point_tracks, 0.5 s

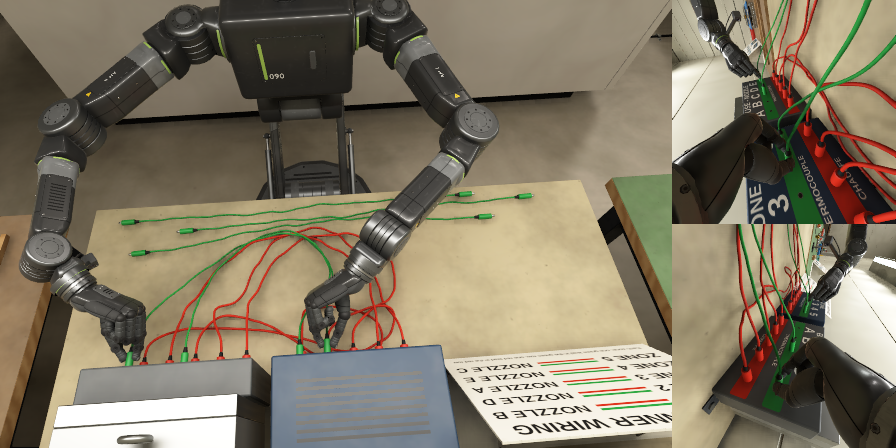R -376 236 756, 12 99 8, 99 -13 5, 0, tips 16 36 124, 16 58 127, 7 45 63, -10 43 56, -22 42 51. L -16 214 762, 1 100 6, 100 -1 -2, 0, tips 16 -36 124, 17 -58 126, 7 -45 63, -10 -43 56, -22 -42 51. Base. Camera 887, -2 -47 -88
0: (117.0, 288.3, 0.747)
1: (122.3, 353.6, 0.756)
2: (133.6, 352.0, 0.757)
3: (0.016, 0.036, 0.124)
4: (0.016, 0.058, 0.127)
5: (0.007, 0.045, 0.063)
6: (-0.010, 0.043, 0.056)
7: (-0.022, 0.042, 0.051)
10: (325.8, 274.8, 0.755)
11: (332.0, 339.7, 0.762)
12: (320.9, 339.7, 0.762)
13: (0.016, -0.036, 0.124)
14: (0.017, -0.058, 0.126)
15: (0.007, -0.045, 0.063)
16: (-0.010, -0.043, 0.056)
17: (-0.022, -0.042, 0.051)
base: (0.000, 0.000, 0.000)

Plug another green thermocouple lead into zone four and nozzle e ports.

0: (116.3, 290.2, 0.746)
1: (121.6, 355.6, 0.754)
2: (132.8, 354.1, 0.755)
3: (0.018, 0.065, 0.111)
4: (0.022, 0.028, 0.112)
6: (-0.010, 0.043, 0.055)
7: (-0.021, 0.041, 0.052)
10: (326.5, 276.4, 0.753)
11: (332.6, 341.4, 0.760)
12: (321.7, 341.4, 0.760)
13: (0.019, -0.060, 0.114)
14: (0.021, -0.034, 0.115)
15: (0.006, -0.045, 0.063)
16: (-0.010, -0.043, 0.055)
17: (-0.021, -0.042, 0.051)
